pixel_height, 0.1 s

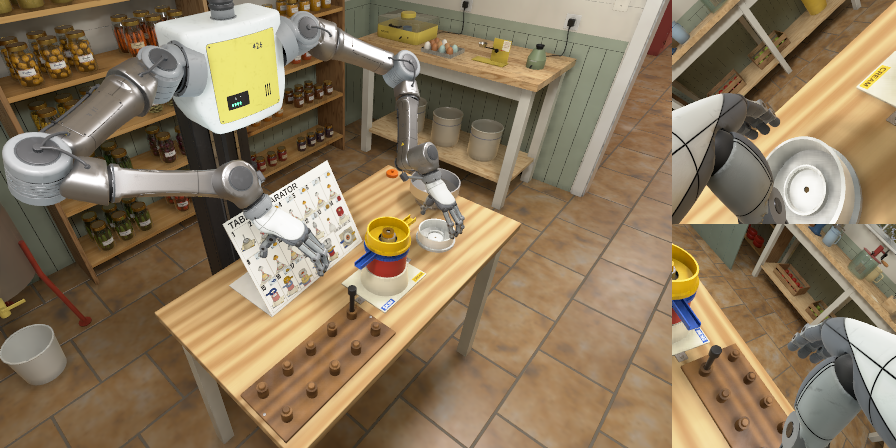R -104 689 727, 0 100 0, 95 0 -32, 104, tips 8 -21 127, 25 124 128, 7 125 128, -11 126 124. L 323 910 1122, 0 100 0, -59 0 81, 104, tips 7 22 127, 25 -125 127, 6 -125 128, -12 -126 124. Base. Camera 971, -1 63 78, 100 1 0

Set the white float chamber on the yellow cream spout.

R293258282t500500500i500501500m500500500r500500500 L436224058t500501500i500500500r500500500 B500500500
